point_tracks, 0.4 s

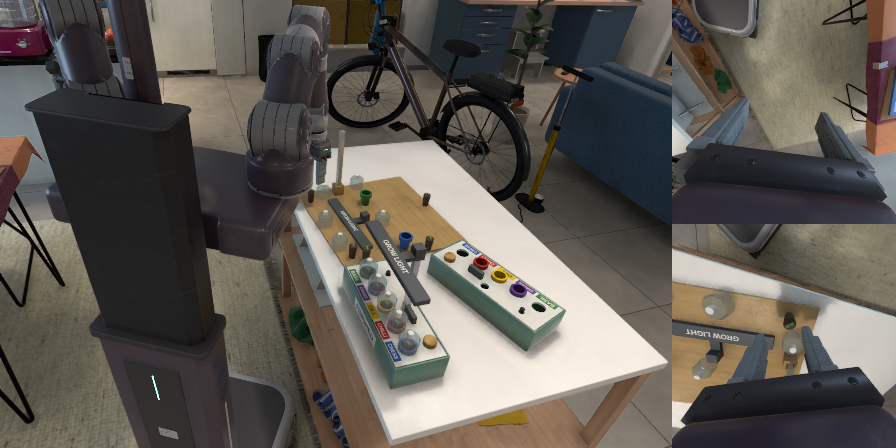R -68 -146 1393, -5 82 57, -69 -45 57, 48. L -688 -321 1245, -6 81 58, -97 -18 14, 94. Base. Camera 803, 6 -81 -58
0: (313.8, 138.8, 1.324)
1: (320.4, 179.4, 1.373)
2: (305.6, 170.8, 1.413)
10: (71.1, 60.6, 1.176)
11: (64.5, 102.4, 1.253)
12: (101.9, 108.2, 1.237)
base: (0.000, 0.000, 0.000)

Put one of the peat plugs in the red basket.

0: (311.6, 144.6, 1.341)
1: (317.7, 184.5, 1.391)
2: (303.5, 175.5, 1.431)
10: (71.2, 60.5, 1.175)
11: (64.6, 102.4, 1.253)
12: (102.1, 108.2, 1.237)
